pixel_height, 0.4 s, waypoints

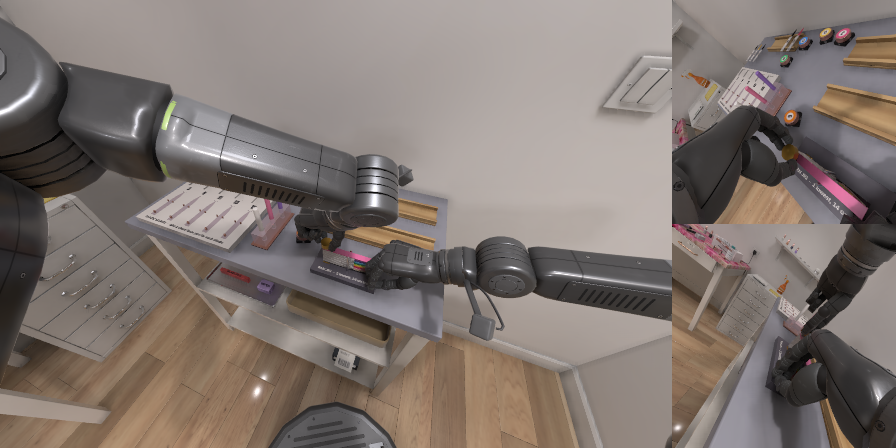R 86 415 242, -39 91 15, -85 -42 32, 0, tips 15 41 121, 24 49 125, 6 49 125, -10 43 56, -22 42 51. L -15 360 309, 0 100 1, 66 1 -75, 20, tips 15 -29 124, 24 -65 125, 6 -64 125, -10 -40 66, -22 -39 59. Base. Head -8 38. Camera 448, 1 71 71, 100 -2 0

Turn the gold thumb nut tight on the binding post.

R373282032t500500500i499499499m500498499r499499500l500500500 L325240087499572499484t500493498i500502499m500502499r500500495l501500497 E500500
